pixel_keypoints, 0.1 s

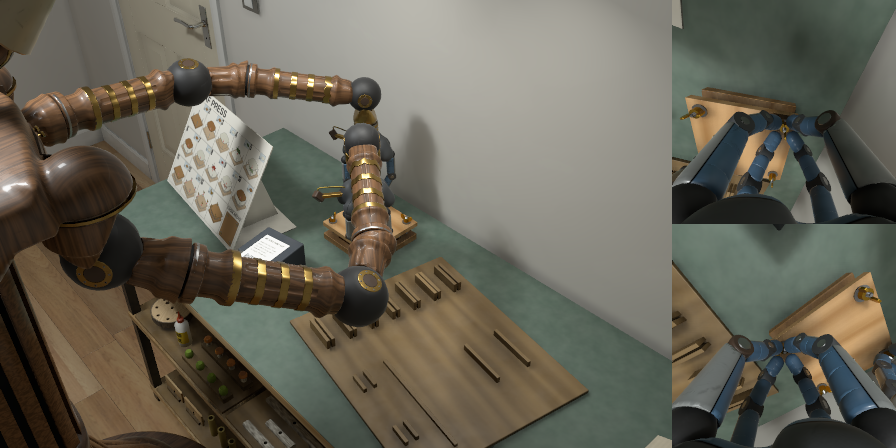R 79 32 1803, 8 74 66, 66 -54 52, 12, tips 0 -16 178, 17 -4 178, 1 16 177, -17 3 178. L 89 -82 1954, 8 81 58, -11 -57 82, 18, tips 0 18 179, 18 0 179, 0 -19 179, -19 0 179. Base. Camera 1193, -5 -80 -60

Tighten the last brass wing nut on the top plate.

R529462499528523501535514498t500500500i500500500m501500500r500500500 L531393500532447498534457501t500500500i500500500m500501500r501500500 B500500500
